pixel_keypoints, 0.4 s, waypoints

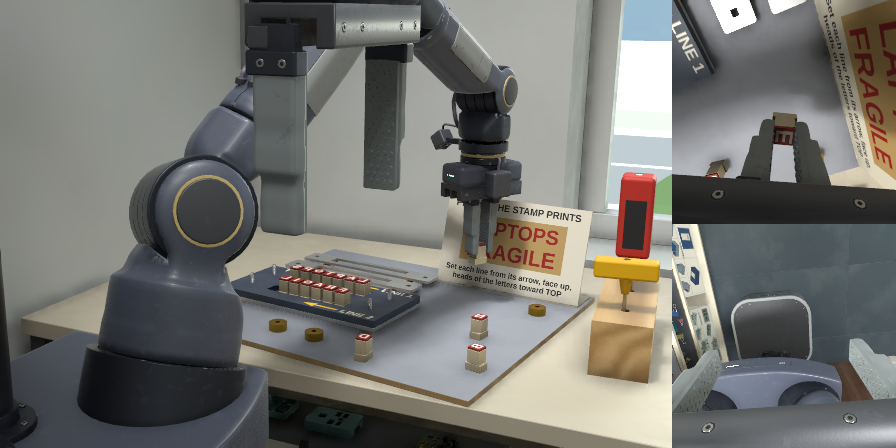R 1 -20 457, -1 97 24, -43 21 -88, 110. L 208 29 1259, -1 97 24, 86 -12 49, 16. Base. Camera 427, 1 -97 -24

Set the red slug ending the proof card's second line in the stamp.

R504113500549414500443478500 L561386512567508501549506522 B500500500
